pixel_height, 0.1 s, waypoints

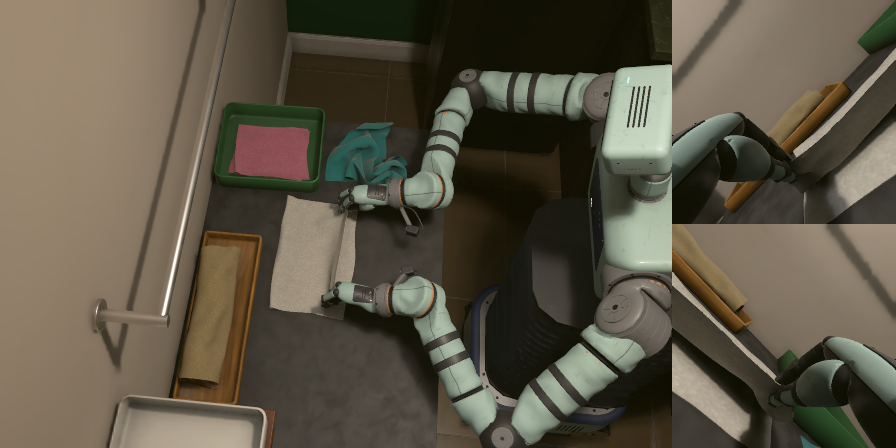R 41 1431 785, -53 85 6, -84 -53 10, 0, tips 11 38 105, 17 45 106, 2 43 107. L 11 1431 571, -53 84 7, 84 54 -10, 0, tips 9 -39 104, 15 -45 106, 2 -44 106. Base. Camera 1471, 1 89 46, 100 -2 0

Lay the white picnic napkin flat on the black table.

R346211028501501501500t504520492i500487495m502490495 L331302027500500503500t506481493i502516494m501508496 B499500500
